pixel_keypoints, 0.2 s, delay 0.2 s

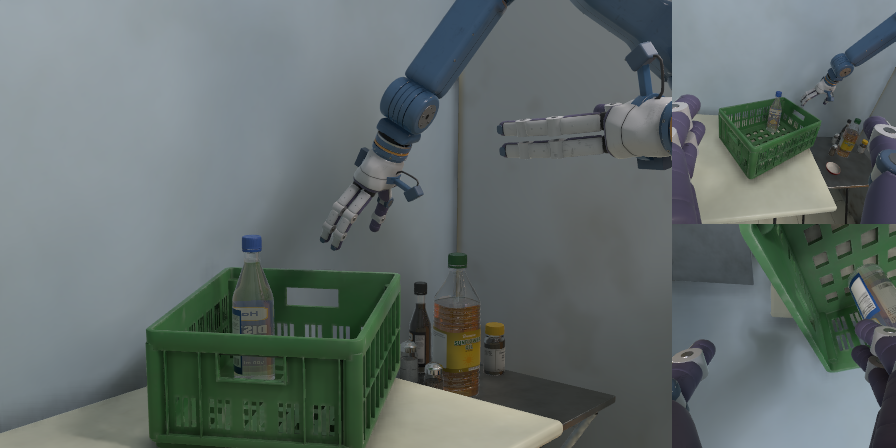R 31 11 1807, -36 83 42, -56 17 -81, 113, tips 0 -66 145, 12 64 147, -12 65 147. L 241 -106 1175, -60 -9 80, 79 -25 57, 126, tips 0 75 145, 12 -74 147, -12 -74 147. Camera 716, -1 -98 -18

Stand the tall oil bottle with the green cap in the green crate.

R582419533591497531530515548t500499499i500500500m500501500 L814354500765333500675373500
